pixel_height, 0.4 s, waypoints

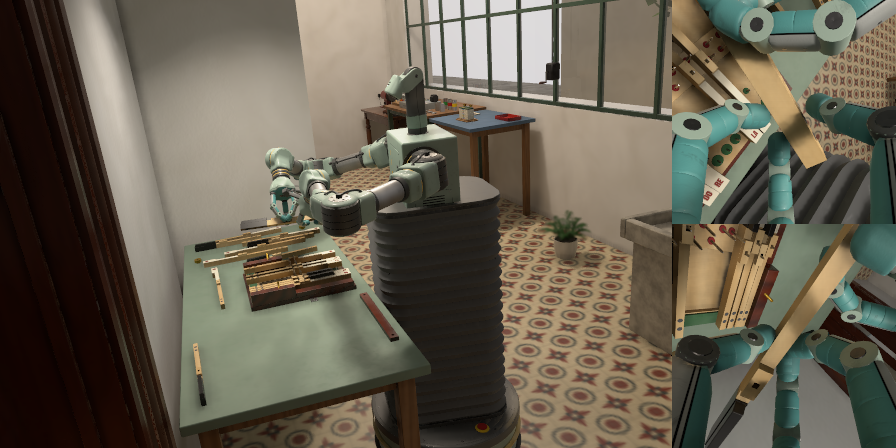R -229 543 1751, 7 71 -70, 6 -70 -71, 6, tips 0 -15 146, 5 7 143, -6 7 143. L -147 550 1749, -16 67 72, -7 -74 67, 27, tips 0 27 146, 14 -12 144, -13 -13 143. Base. Camera 771, -4 31 95, 99 12 0

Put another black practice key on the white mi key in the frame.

R285218229500501500494t500521489i485487488m515488488 L310217224499500500512t500501500i509498503m490498503 B500500500
